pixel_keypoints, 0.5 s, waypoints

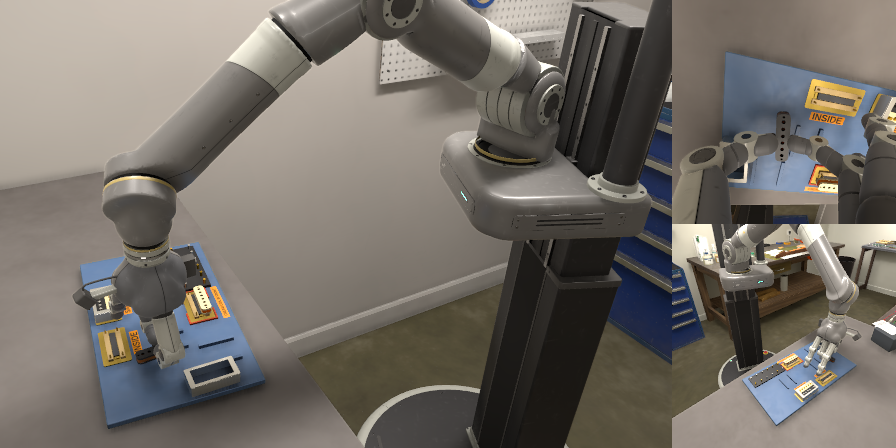R -270 187 924, -8 83 55, -55 -50 67, 10, tips 0 -19 158, 30 106 170, 0 14 161, -30 106 171. Base. Camera 1566, 4 -86 -51

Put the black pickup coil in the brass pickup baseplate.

R324554536331651537334637533t500504498i500496502m500495497r500495503 B501500500
